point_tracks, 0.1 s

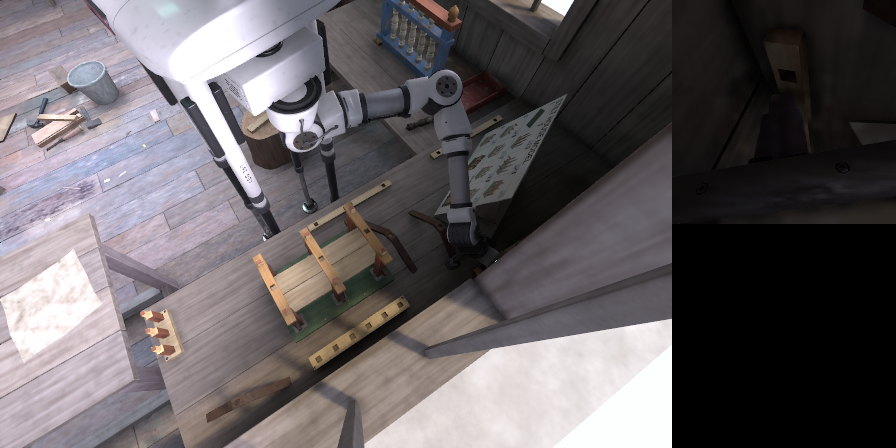R 472 119 938, 64 42 64, -44 -47 76, 0. Base. Camera 956, -6 -43 -90
0: (476.0, 247.4, 0.862)
1: (492.6, 263.9, 0.931)
2: (487.1, 260.1, 0.946)
base: (0.000, 0.000, 0.000)

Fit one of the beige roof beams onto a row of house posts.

0: (467.3, 253.3, 0.852)
1: (481.6, 270.1, 0.926)
2: (476.3, 266.1, 0.941)
